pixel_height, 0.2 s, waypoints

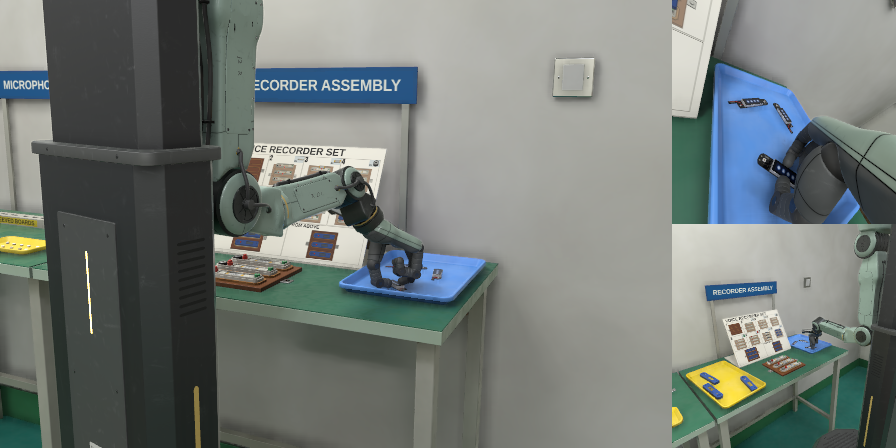R 131 399 1338, 4 100 2, 92 -5 39, 6, tips 22 37 128, 24 72 130, 8 53 81, -13 49 73. Base. Camera 399, 0 19 98, 100 -1 0

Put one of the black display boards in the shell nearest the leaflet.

R395287000500500500496t501502499i501497499m500500497r500501498 B500500500
